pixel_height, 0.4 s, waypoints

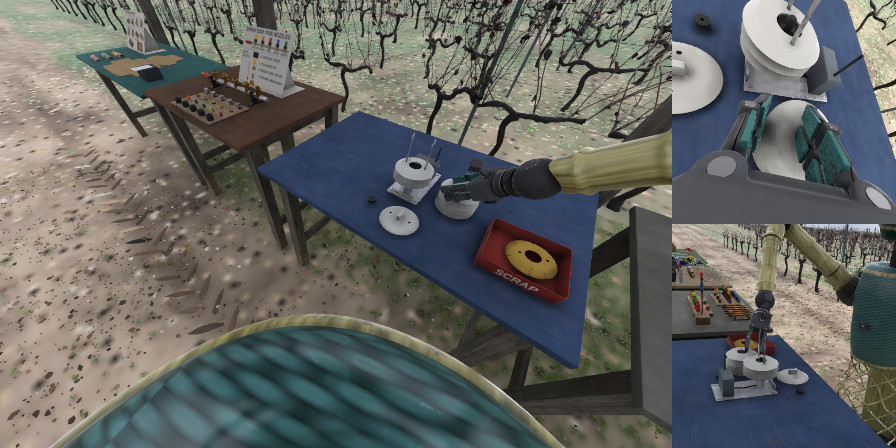R 366 456 533, -25 69 68, 81 -23 54, 42. Base. Camera 557, 0 76 65, 100 0 0

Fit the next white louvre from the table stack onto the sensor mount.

R474140257500491500494 B500500500
